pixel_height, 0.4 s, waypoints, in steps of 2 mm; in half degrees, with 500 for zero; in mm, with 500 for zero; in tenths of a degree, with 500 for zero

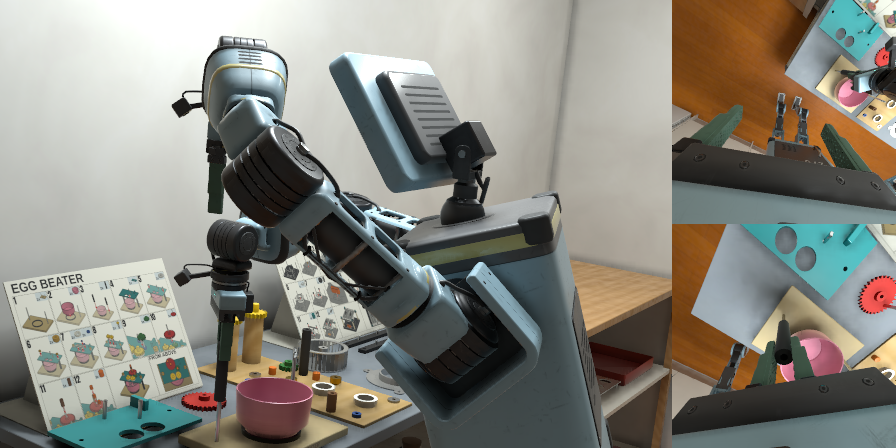R -158 530 1703, 0 100 0, -26 0 97, 20. L -140 212 1436, 0 100 0, 26 0 97, 110. Base. Camera 1544, 1 16 99, 100 -9 0

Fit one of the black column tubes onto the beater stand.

R220388471500500500480 L230200666 B500500500
